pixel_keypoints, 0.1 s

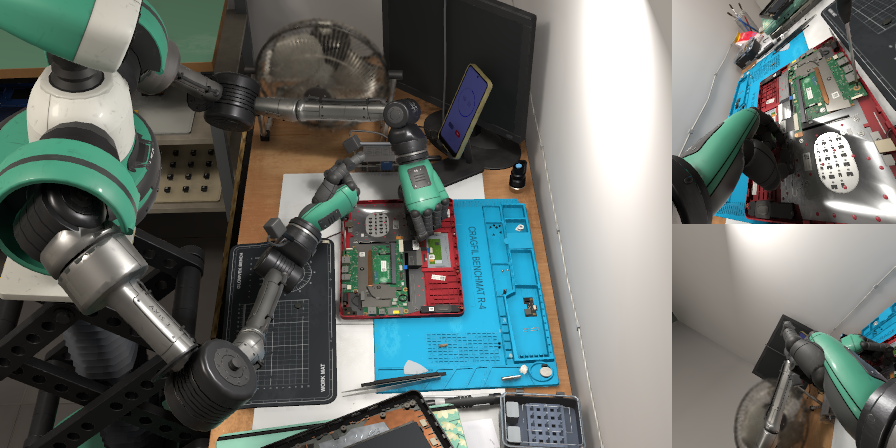R -8 -121 1645, -8 -89 44, 98 -15 -13, 0, tips 54 100 77, 23 46 56, 5 44 53, -12 42 46, -29 40 44. L 145 18 1786, 7 74 67, -29 -63 72, 1, tips 18 -35 107, 18 -59 108, 6 -43 74, -10 -40 66, -22 -39 60. Base. Camera 1246, -6 -73 -68

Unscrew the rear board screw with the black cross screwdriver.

R508487501485397499496393501t501500500i500502499m500503499r500502500l499502499 L577442502575510504580523502t500500499i499499501m500500500r500500500l500500500 B500500500
